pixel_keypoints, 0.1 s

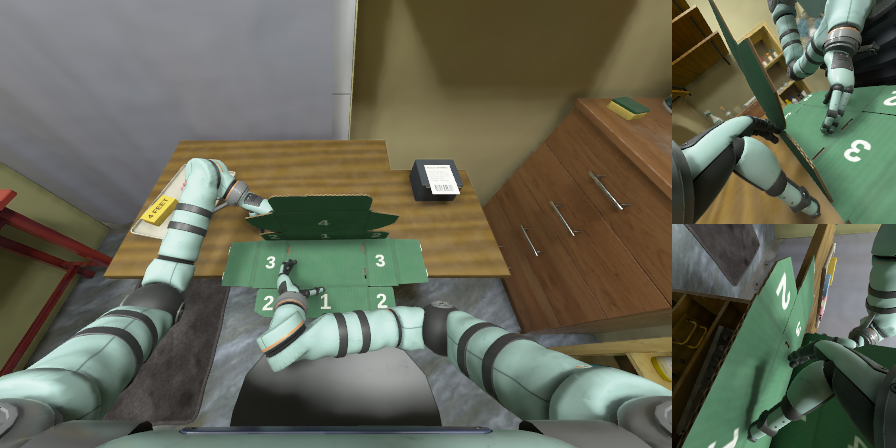R -75 133 560, 50 -10 86, -77 -51 38, 81, tips 13 -11 103, 13 94 102, 3 90 106. L -154 14 590, 29 68 68, -94 5 35, 81, tips 13 11 103, 17 -96 101, 3 -90 105. Base. Head 0 48. Camera 1317, 0 -53 -84

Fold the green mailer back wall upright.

R435605512484595509458563507t501500500i509490504m500500500 L417466459421514475456515493t500500501i503509504m500500500 B500500500
